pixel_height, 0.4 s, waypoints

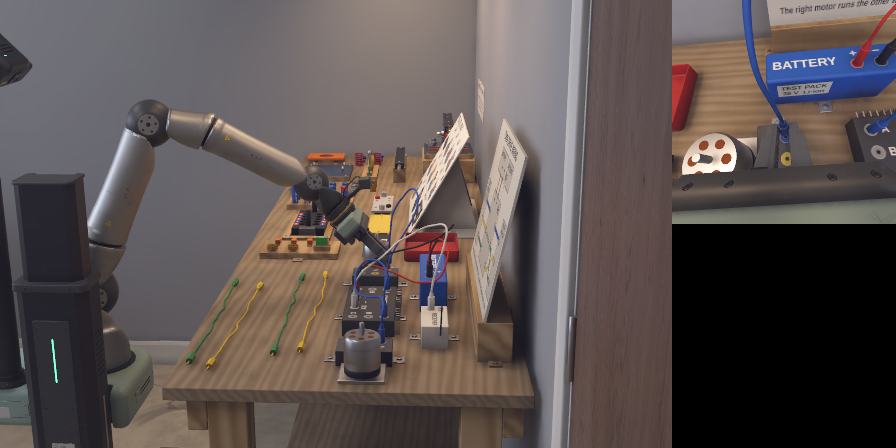R 96 597 1957, 70 71 -6, -9 0 -100, 11. Base. Camera 670, 0 26 97, 100 2 0

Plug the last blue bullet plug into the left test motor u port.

R383258064501500498489 B500500500
